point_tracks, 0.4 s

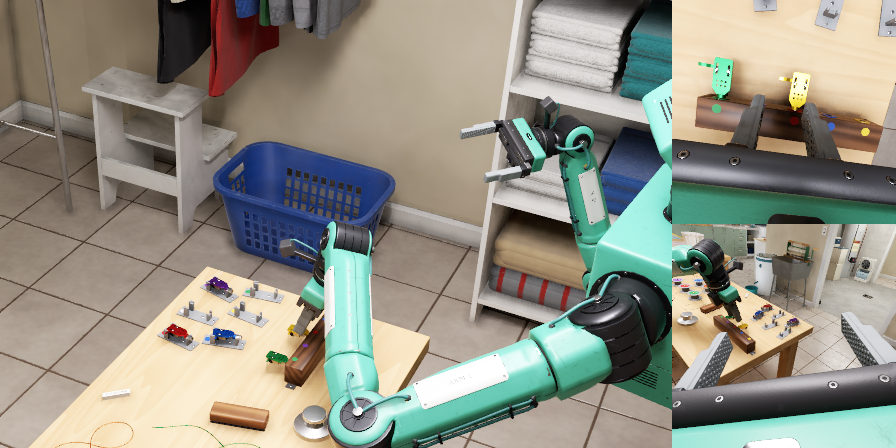R 281 -137 2131, -94 20 -26, -32 -75 58, 110. L -56 180 2004, -36 69 63, 41 -49 77, 38. Camera 1321, 5 -84 -55
0: (531.6, 142.8, 2.162)
1: (490.4, 177.7, 2.093)
2: (464.3, 130.9, 2.169)
10: (327.6, 276.8, 1.929)
11: (311.5, 311.1, 2.026)
12: (298.1, 328.5, 1.981)

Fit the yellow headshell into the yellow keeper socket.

0: (531.9, 142.8, 2.162)
1: (490.7, 177.7, 2.093)
2: (464.6, 130.8, 2.168)
10: (331.3, 271.9, 1.942)
11: (315.1, 306.1, 2.039)
12: (302.0, 323.4, 1.995)
